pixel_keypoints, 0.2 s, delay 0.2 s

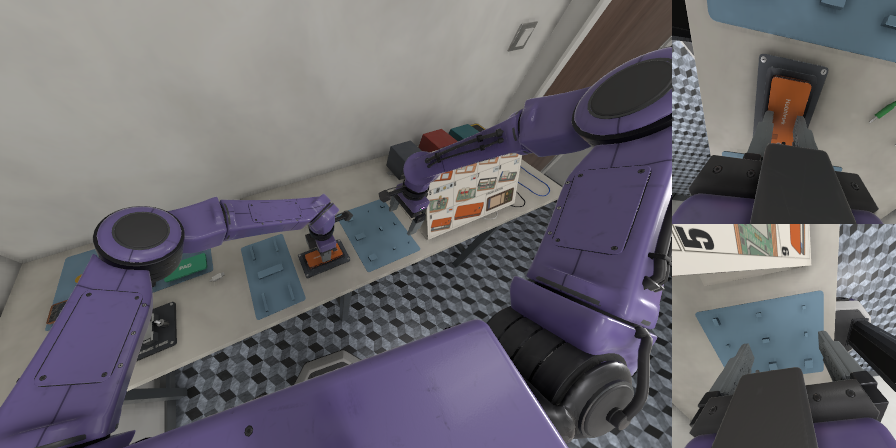R 215 -16 722, 0 58 81, 42 74 -53, 94. L -40 92 722, 0 58 81, -41 -74 53, 31. Base. Head -17 54. Camera 1532, 0 -58 -81

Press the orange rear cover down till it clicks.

R575453501555473501576511501 L485515517485537511490552519 B500500500
